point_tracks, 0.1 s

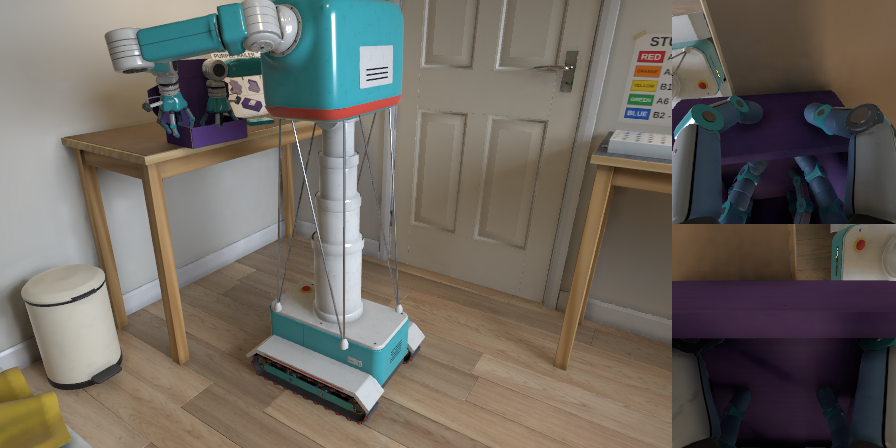R -404 -318 1606, 0 92 38, 10 38 -92, 90, tips 0 -51 123, 52 0 123, 0 52 123, -52 0 123. L -513 -306 1494, 2 81 59, -99 7 -7, 43, tips 0 31 122, 32 0 122, 0 -26 122, -21 0 121. Base. Camera 1133, 0 -92 -38
0: (216.8, 97.5, 1.560)
1: (222.0, 129.6, 1.656)
2: (218.0, 135.9, 1.555)
3: (0.000, -0.051, 0.123)
4: (0.052, 0.000, 0.123)
5: (0.000, 0.052, 0.123)
6: (-0.052, 0.000, 0.123)
10: (169.6, 93.6, 1.423)
11: (168.2, 130.0, 1.491)
12: (187.8, 128.9, 1.496)
13: (0.000, 0.031, 0.122)
14: (0.032, 0.000, 0.122)
15: (0.000, -0.026, 0.122)
16: (-0.021, 0.000, 0.121)
base: (0.000, 0.000, 0.000)

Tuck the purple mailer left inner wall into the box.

0: (217.1, 101.6, 1.563)
1: (222.8, 132.8, 1.664)
2: (218.8, 140.2, 1.559)
4: (0.045, 0.000, 0.124)
5: (0.000, 0.057, 0.124)
6: (-0.054, 0.000, 0.124)
10: (171.2, 94.5, 1.426)
11: (169.1, 130.4, 1.492)
12: (184.7, 130.5, 1.497)
13: (0.000, 0.024, 0.121)
14: (0.025, 0.000, 0.121)
15: (0.000, -0.018, 0.120)
16: (-0.015, 0.000, 0.120)
